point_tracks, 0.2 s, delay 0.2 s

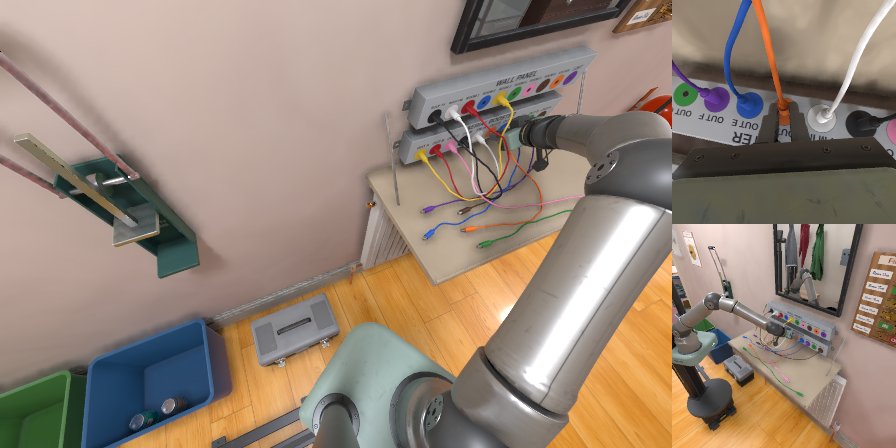R 494 -274 777, -12 -30 95, -90 44 3, 12. Camera 1476, 0 -52 -85
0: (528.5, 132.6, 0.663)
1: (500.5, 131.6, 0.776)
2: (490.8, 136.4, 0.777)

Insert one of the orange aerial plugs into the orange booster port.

0: (522.1, 129.1, 0.672)
1: (493.3, 129.3, 0.784)
2: (487.4, 132.2, 0.785)
